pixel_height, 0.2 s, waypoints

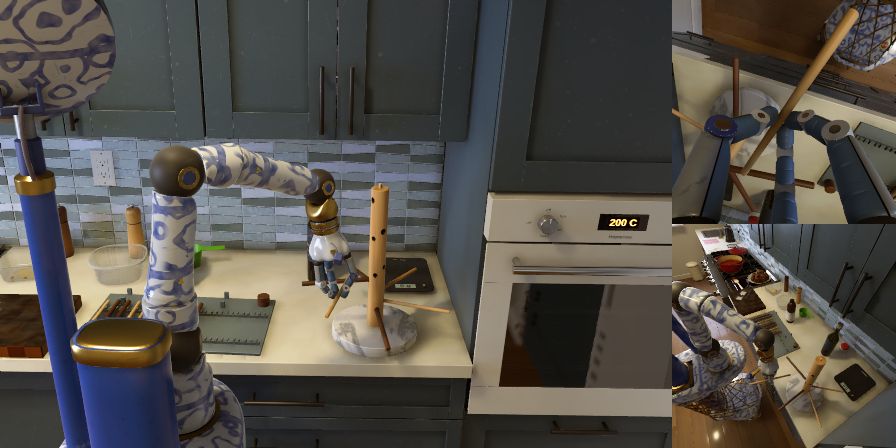R 11 693 1268, 17 98 -5, -95 18 27, 6, tips 0 -15 147, 5 6 146, -8 6 145. Base. Camera 906, 1 38 92, 100 -1 0

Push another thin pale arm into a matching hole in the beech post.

R354294205499502497494t500506497i495495497m504497498 B500500500
